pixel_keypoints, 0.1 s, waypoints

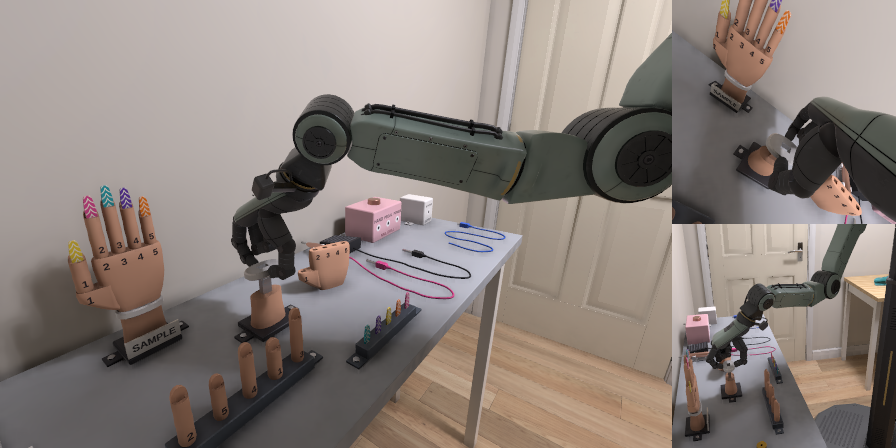R -116 81 558, 2 95 32, -77 -19 61, 19, tips 22 30 129, 23 82 130, 8 54 75, -13 52 67. Base. Camera 349, -2 -95 -32

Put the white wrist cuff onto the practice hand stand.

R423469501434577511425571494t500506498i500494498m500500500r500500500
